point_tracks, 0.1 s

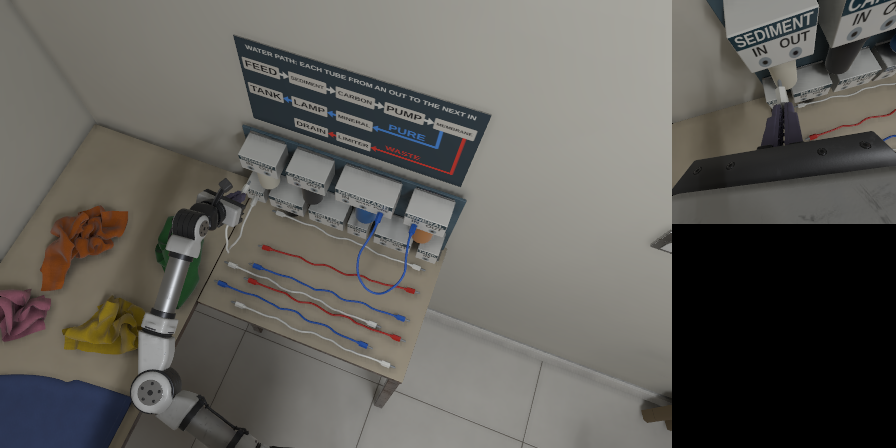R -252 -71 1421, 33 -33 88, 90 39 -19, 4. Base. Camera 1535, -1 -40 -91
0: (214.0, 209.9, 1.315)
1: (234.3, 193.8, 1.423)
2: (242.3, 197.4, 1.419)
base: (0.000, 0.000, 0.000)

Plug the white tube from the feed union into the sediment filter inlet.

0: (215.5, 203.8, 1.315)
1: (233.9, 187.5, 1.424)
2: (240.8, 190.1, 1.421)
